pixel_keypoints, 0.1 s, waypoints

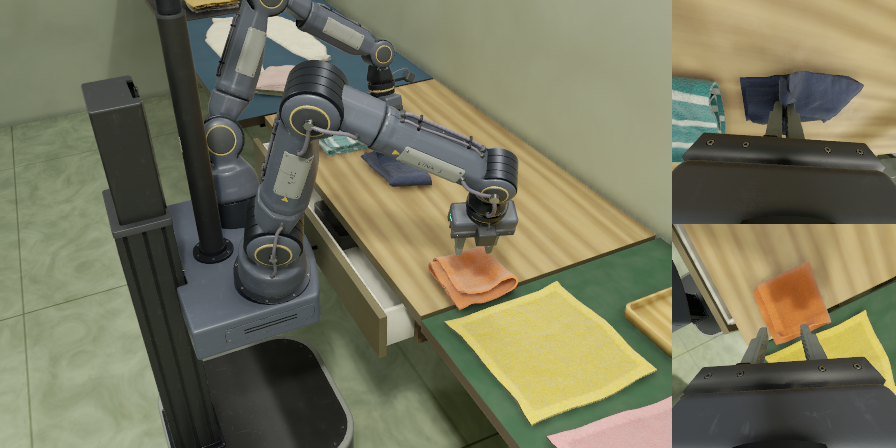R 258 43 1228, 2 53 85, 100 -6 1, 45. L 136 -222 1711, 15 90 41, 44 31 -84, 5. Base. Camera 1032, -4 -81 -59

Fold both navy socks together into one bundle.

R646480500618534500653531500 L541320515549386516545385512 B500500500
